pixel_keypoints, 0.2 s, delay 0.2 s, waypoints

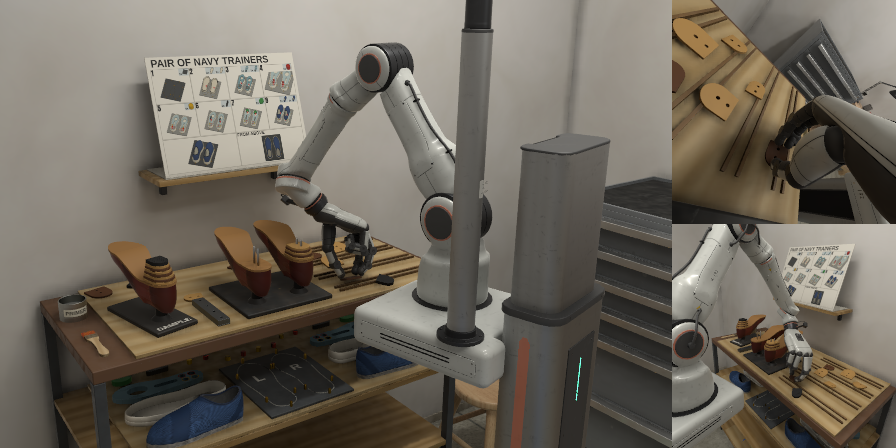R 35 122 1934, 12 99 10, 90 -15 41, 28, tips 22 43 175, 34 89 177, 9 95 178, -14 59 84, -30 58 76. Base. Camera 717, 0 -96 -29

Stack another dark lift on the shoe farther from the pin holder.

R506499500507567502517564498t500507499i499497500m499495499r499501496l500502497 B500500500
